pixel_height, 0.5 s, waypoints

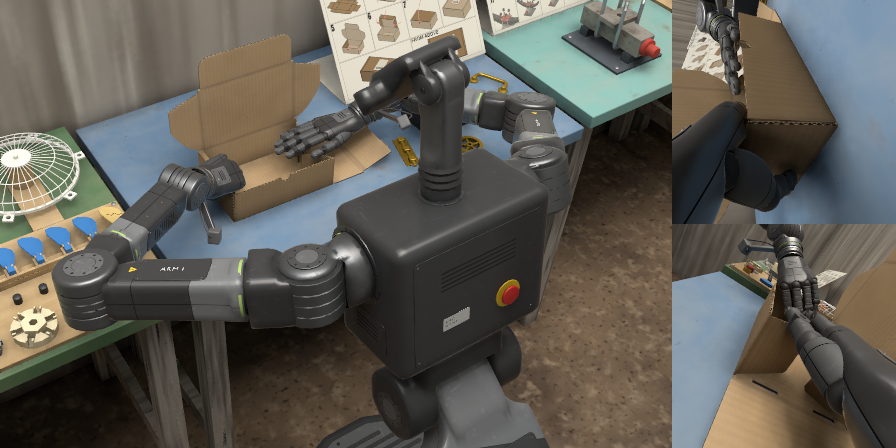R 2 1203 1412, -38 86 -34, -76 -50 -42, 29, tips 52 104 75, 27 143 97, 4 154 102, -17 145 97, -39 124 84. L -195 1185 1311, -28 77 57, -84 9 -54, 6, tips 13 -37 122, 20 -57 123, 5 -59 124, -13 -59 122, -27 -61 110. Base. Camera 1211, 2 69 72, 100 -3 0

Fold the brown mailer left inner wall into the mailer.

R317171000500500497501t499500501i500499500m500500500r500500500l499498502 L217188032503501500516t500510500i500491501m500492500r500491500l500491500 B500500500
